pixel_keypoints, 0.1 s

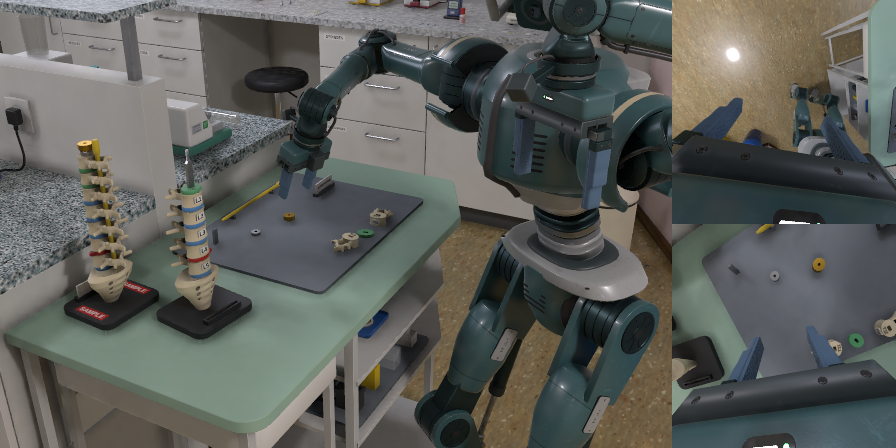R -87 -79 1698, -23 75 62, 69 -33 65, 61. L 265 -53 954, 2 90 44, -46 -38 80, 110. Base. Camera 1639, -2 -90 -44

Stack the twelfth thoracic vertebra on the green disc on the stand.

R486384518462455525494443515 L727289500 B500500500
